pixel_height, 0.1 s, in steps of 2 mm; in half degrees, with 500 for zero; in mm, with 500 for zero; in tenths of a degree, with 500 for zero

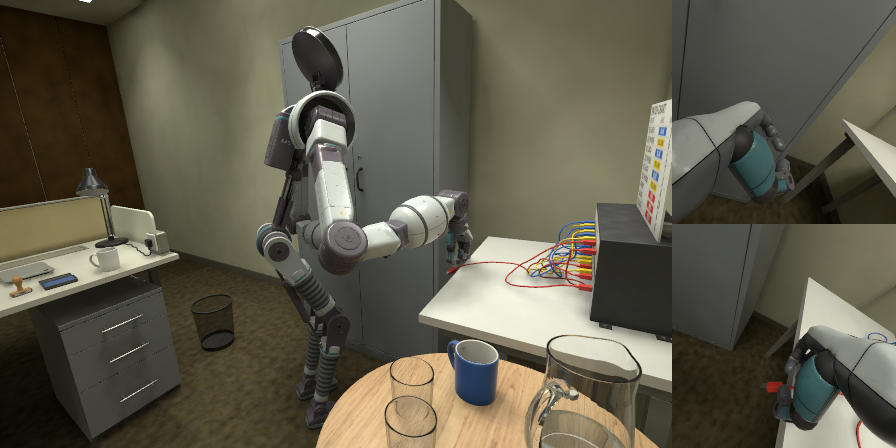R 407 465 1133, -14 98 -16, 72 21 66, 11, tips 24 36 133, 26 81 135, 9 54 93. L 211 495 1373, 82 49 -28, -32 -1 -95, 5, tips 24 -40 133, 26 -77 135, 8 -54 93. Base. Camera 1251, -2 24 97, 100 7 0

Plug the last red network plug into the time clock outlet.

R455265391500501503499t500500500i500500500m500500500 L391253378t500500500i499500501m500500500 B500500500
